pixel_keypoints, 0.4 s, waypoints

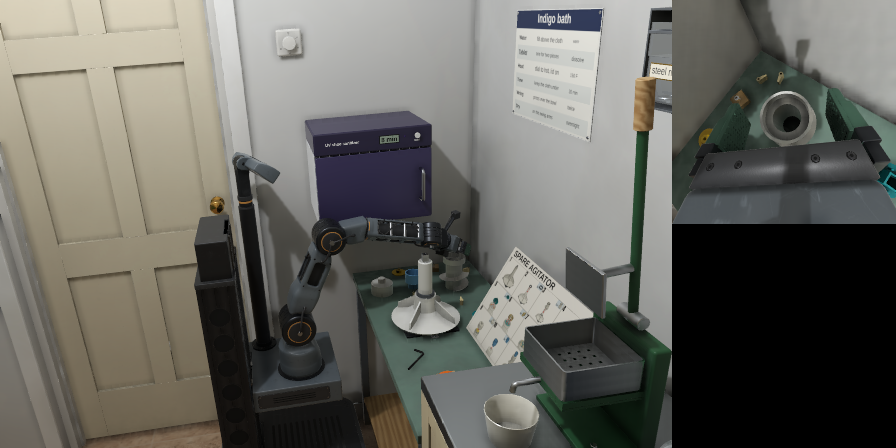R 414 81 1946, 57 24 79, 77 18 -61, 94. Base. Camera 963, -6 -93 -36

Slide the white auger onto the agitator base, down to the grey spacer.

R603535513603540512631551513
